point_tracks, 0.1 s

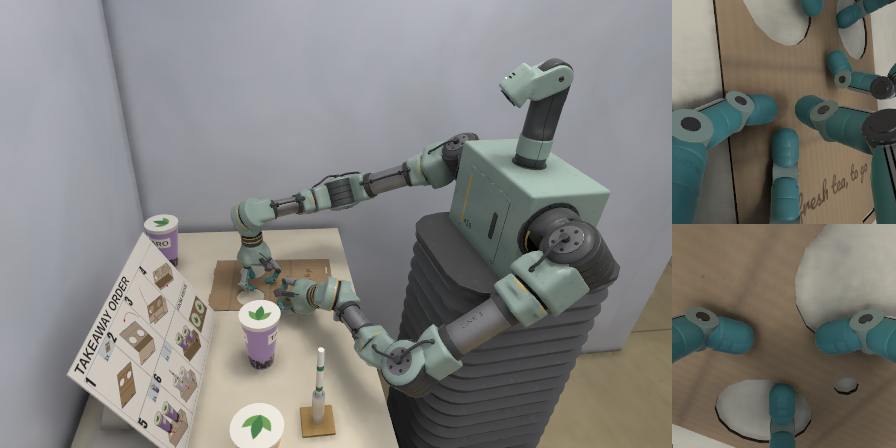R -231 176 1361, 1 85 53, -99 6 -8, 45, tips 0 -29 133, 25 15 133, -30 16 135. L -143 205 1292, -60 14 78, -34 -94 -9, 15, tips 0 17 147, 14 -6 146, -13 -6 145. Base. Camera 1677, 5 -85 -52
0: (252.5, 249.4, 1.297)
1: (267.8, 281.7, 1.364)
2: (245.7, 283.3, 1.359)
3: (0.000, -0.029, 0.133)
4: (0.025, 0.015, 0.133)
5: (-0.030, 0.016, 0.135)
10: (307.9, 295.4, 1.197)
11: (281.8, 290.7, 1.290)
12: (286.1, 302.0, 1.293)
13: (0.000, 0.017, 0.147)
14: (0.014, -0.006, 0.146)
15: (-0.013, -0.006, 0.145)
base: (0.000, 0.000, 0.000)

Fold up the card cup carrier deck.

0: (252.2, 250.1, 1.299)
1: (265.6, 282.6, 1.365)
2: (247.8, 283.9, 1.361)
3: (0.000, -0.023, 0.131)
4: (0.018, 0.010, 0.130)
5: (-0.022, 0.013, 0.132)
10: (307.8, 297.9, 1.202)
11: (280.9, 290.8, 1.294)
12: (287.4, 307.4, 1.298)
14: (0.016, -0.020, 0.149)
15: (-0.020, -0.021, 0.150)
